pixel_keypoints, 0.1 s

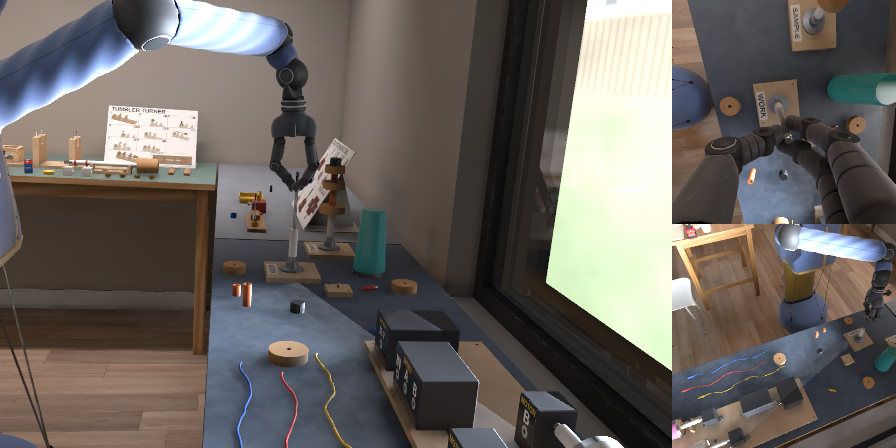R -99 -102 1711, 2 96 27, 100 -2 -2, 0, tips 0 -10 176, 15 10 178, -15 0 174. Base. Camera 529, 7 -97 -22

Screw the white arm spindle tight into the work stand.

R458366500456438500464437500t500498499i500502499m500503499 B500500500
